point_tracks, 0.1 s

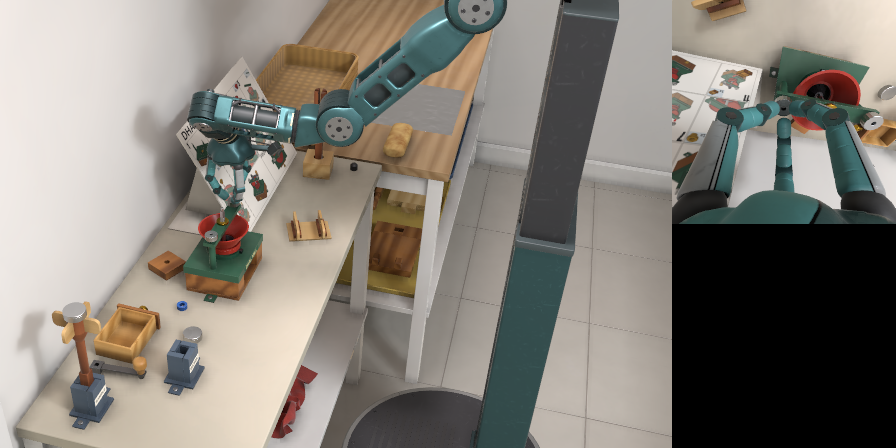R -225 -66 1892, -4 81 58, -55 47 -69, 14, tips 0 -15 152, 14 8 153, -13 7 153. Base. Camera 1229, 4 -81 -58
0: (229.7, 144.7, 1.822)
1: (236.0, 189.2, 1.903)
2: (226.1, 196.2, 1.880)
3: (0.000, -0.015, 0.152)
4: (0.014, 0.008, 0.153)
5: (-0.013, 0.007, 0.153)
base: (0.000, 0.000, 0.000)

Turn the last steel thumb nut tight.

0: (230.1, 143.5, 1.821)
1: (236.6, 187.9, 1.903)
2: (226.6, 194.9, 1.879)
4: (0.013, 0.008, 0.153)
5: (-0.014, 0.008, 0.153)
